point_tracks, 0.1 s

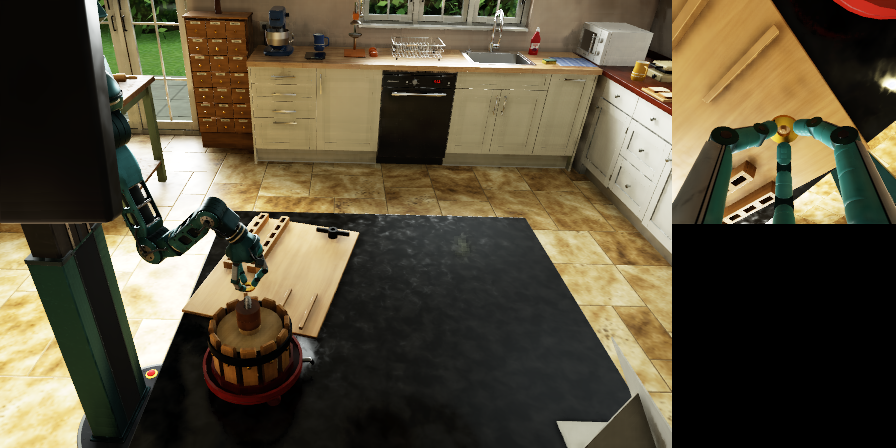R -251 165 1381, -1 86 52, -99 4 -9, 23, tips 0 -18 152, 19 11 152, -18 10 152. Base. Camera 952, 2 -85 -53
0: (242.7, 246.2, 1.319)
1: (254.1, 281.0, 1.383)
2: (238.7, 281.9, 1.379)
3: (0.000, -0.018, 0.152)
4: (0.019, 0.011, 0.152)
5: (-0.018, 0.010, 0.152)
base: (0.000, 0.000, 0.000)

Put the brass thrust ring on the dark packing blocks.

0: (246.2, 242.1, 1.265)
1: (255.6, 279.2, 1.326)
2: (245.0, 279.4, 1.325)
3: (0.000, 0.003, 0.140)
4: (-0.007, -0.004, 0.135)
5: (0.010, -0.006, 0.133)
